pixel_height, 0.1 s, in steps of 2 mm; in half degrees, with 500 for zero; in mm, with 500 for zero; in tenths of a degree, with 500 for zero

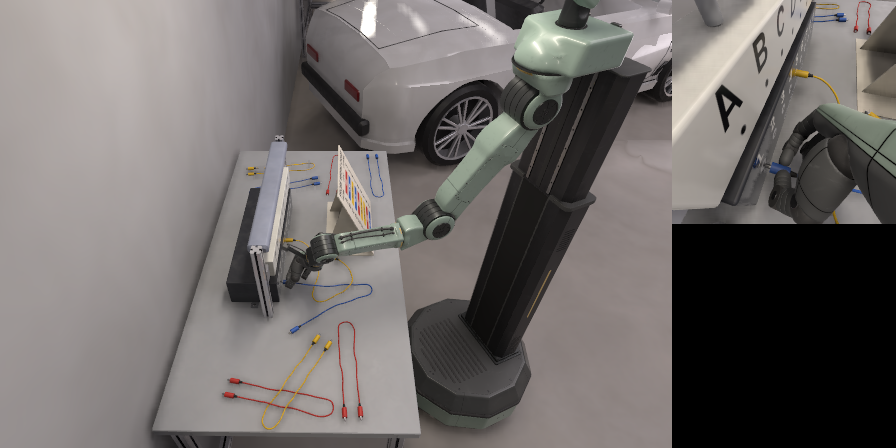R -170 1116 910, -50 82 -28, 4 35 94, 1, tips 23 41 129, 27 67 132, 8 55 75, -14 52 67. Base. Camera 1977, -1 68 73, 100 1 0

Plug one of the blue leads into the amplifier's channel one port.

R286282430500500500499t501509495i501490494m500500500r500500500 B500500500
